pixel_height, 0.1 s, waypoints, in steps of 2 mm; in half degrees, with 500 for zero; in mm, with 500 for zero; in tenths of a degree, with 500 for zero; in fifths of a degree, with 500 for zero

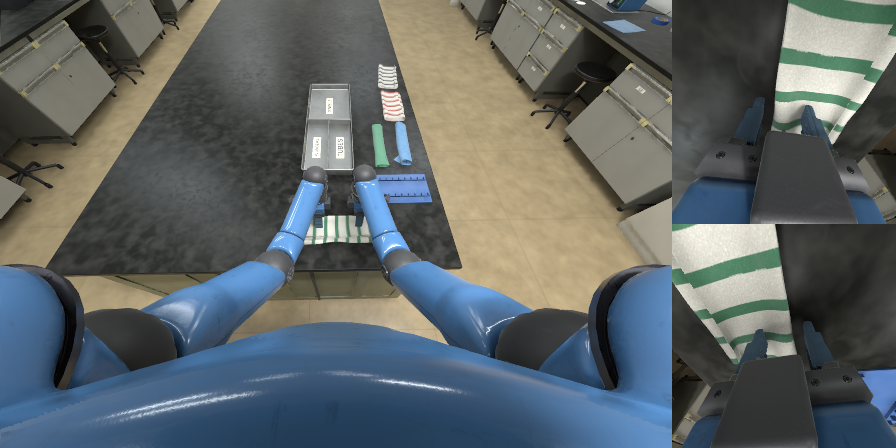R 90 771 477, 0 100 -8, -1 8 100, 53. L -66 772 472, 0 100 -8, 0 -8 -100, 54. Base. Head 0 60. Camera 1569, 0 87 50, 100 0 0

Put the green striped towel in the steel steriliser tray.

R357217399500500500499 L319218398500500500500 B500500500
